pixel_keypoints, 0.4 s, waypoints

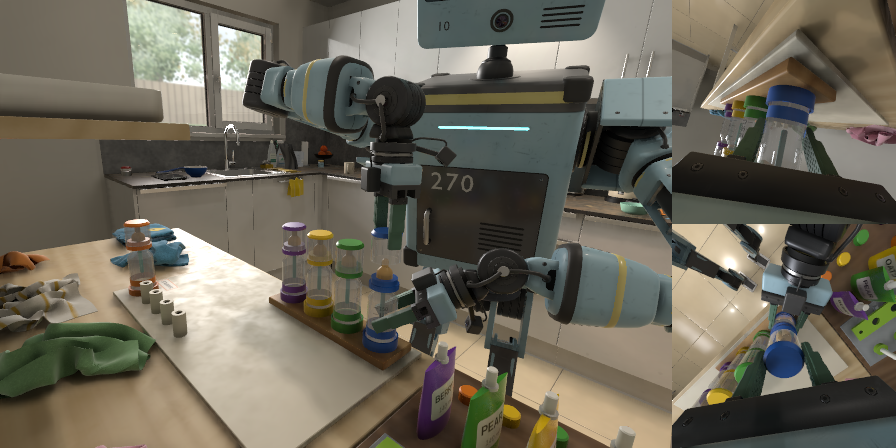R 84 21 577, -3 97 24, 27 24 -93, 48. L 80 161 611, -86 42 29, -21 23 -95, 50. Base. Camera 380, 3 -97 -25

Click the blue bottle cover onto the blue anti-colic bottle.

R553444517541542508555559526 L610598500543648509546625493 B500500500
